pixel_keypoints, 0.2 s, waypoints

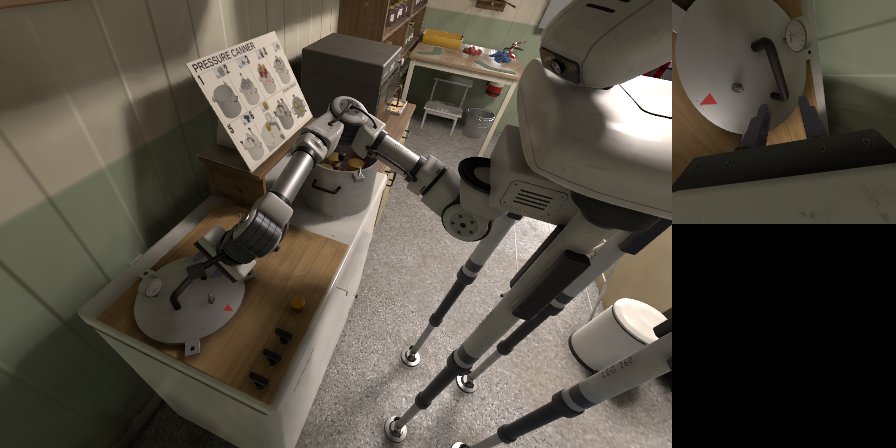R -286 92 672, -67 33 66, -62 -74 -26, 40. Base. Camera 1528, 9 -71 -69

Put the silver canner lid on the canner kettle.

R386562483370592485349565478
